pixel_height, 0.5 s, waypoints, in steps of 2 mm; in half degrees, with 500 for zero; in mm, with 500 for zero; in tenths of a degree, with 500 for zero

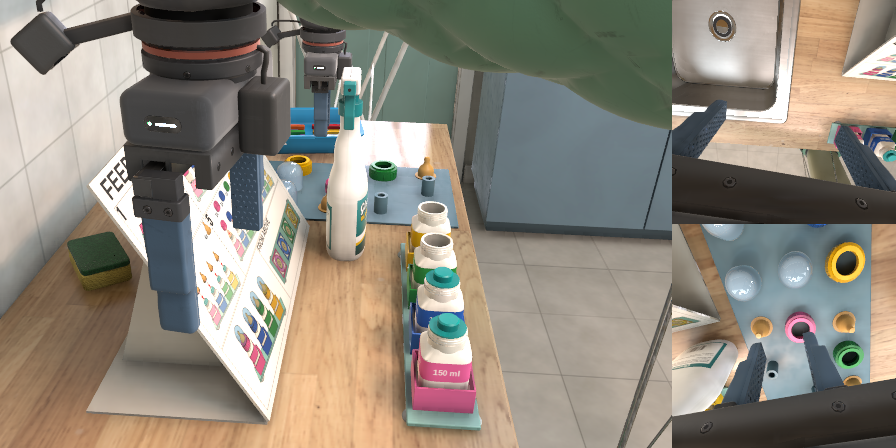R -14 385 1052, 0 100 0, 7 0 100, 39. L -69 224 369, 0 100 0, 20 0 98, 110. Base. Camera 1430, 1 48 88, 100 -2 0

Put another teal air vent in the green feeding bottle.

R202137513500501501500 L217253604500500500500 B500500500
